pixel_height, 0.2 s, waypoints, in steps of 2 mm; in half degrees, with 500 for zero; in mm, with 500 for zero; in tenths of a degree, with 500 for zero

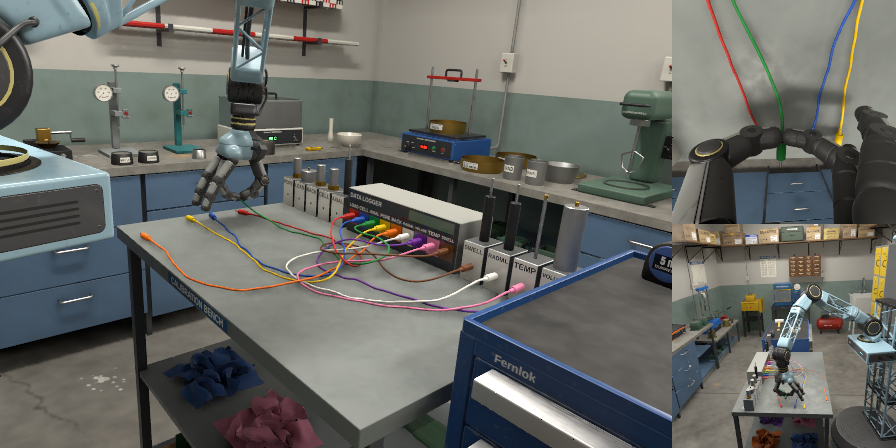R -226 337 1262, -5 100 -4, -79 -6 -60, 0, tips 0 -14 158, 30 100 174, 0 8 160, -30 97 175. Base. Camera 1242, 2 29 96, 100 -6 0

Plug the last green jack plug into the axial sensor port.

R246194460498524502500t500503498i500500500m500495497r500503498 B500500500
